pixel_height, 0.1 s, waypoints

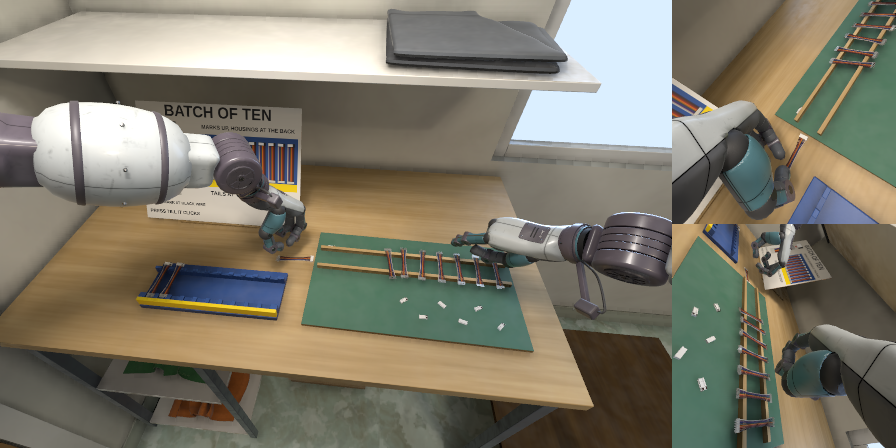R 335 540 435, 10 91 41, -80 -17 58, 0, tips 44 96 117, 40 136 150, 7 50 80. L -123 576 486, -12 95 -29, -56 -30 -77, 3, tips 24 -42 133, 27 -75 135, 9 -55 92. Base. Head 0 46. Camera 630, 0 72 70, 100 0 0

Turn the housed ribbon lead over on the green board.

R493254091t501500500i500500500m500500500 L291253030520456498499t500499500i500500500m500501499 B500500500 E501500
